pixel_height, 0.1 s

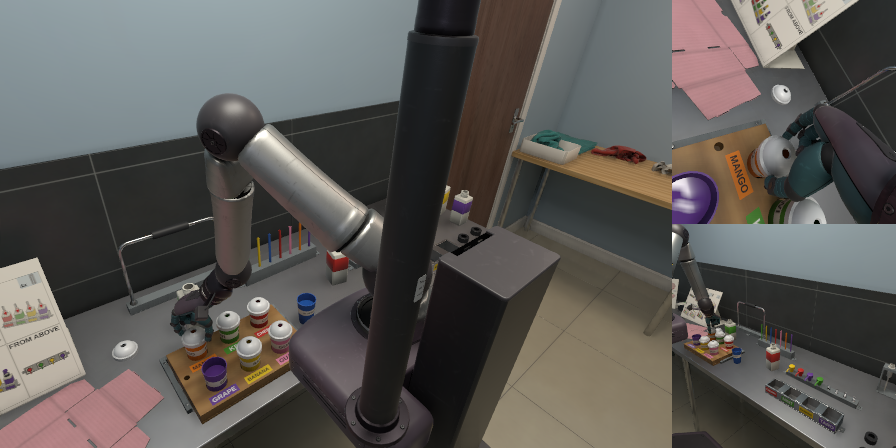R -306 730 664, 0 100 0, -98 0 18, 35, tips 15 11 124, 14 80 126, 6 44 67, -10 42 59, -22 41 53. Base. Camera 828, 3 52 86, 100 -5 0

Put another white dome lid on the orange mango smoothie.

R193333099500500500502t501498500i500502500m500500500r500500500l501500500 B500500500
